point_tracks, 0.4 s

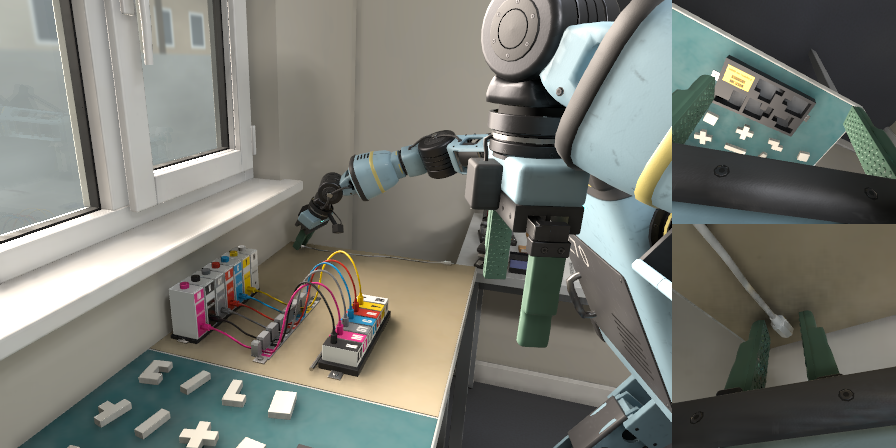R -104 57 1459, -44 74 50, -49 26 -83, 26. L 150 59 421, -1 95 31, -7 31 -95, 110. Base. Camera 526, 1 -95 -31
0: (317.0, 211.5, 1.399)
1: (303.9, 239.9, 1.478)
2: (295.2, 244.6, 1.440)
10: (530.5, 152.2, 0.383)
11: (534.8, 332.6, 0.359)
12: (493.4, 263.1, 0.482)
base: (0.000, 0.000, 0.000)

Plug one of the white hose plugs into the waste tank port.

0: (317.1, 212.5, 1.400)
1: (301.7, 242.1, 1.469)
2: (297.8, 244.1, 1.452)
10: (531.3, 151.4, 0.383)
11: (535.4, 331.7, 0.359)
12: (493.9, 262.4, 0.482)
